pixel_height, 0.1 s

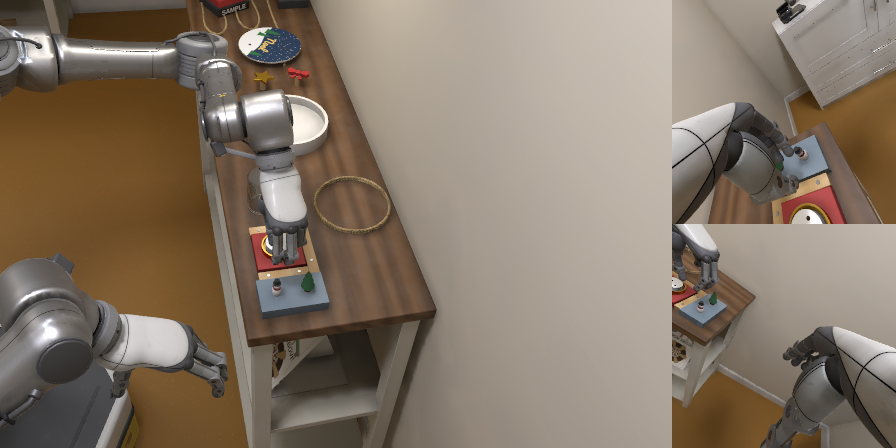R -154 791 449, 0 100 0, 98 0 19, 104, tips 9 -10 133, 25 112 135, 7 113 135, -11 113 131. L -30 896 770, -1 100 1, -39 -1 92, 24, tips 15 -31 134, 25 -71 135, 7 -71 135, -11 -44 71. Camera 995, 6 73 68, 100 -8 0

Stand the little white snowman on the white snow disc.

R166377204 L275257098500463499501t500500500i500500500m500500500r500500500
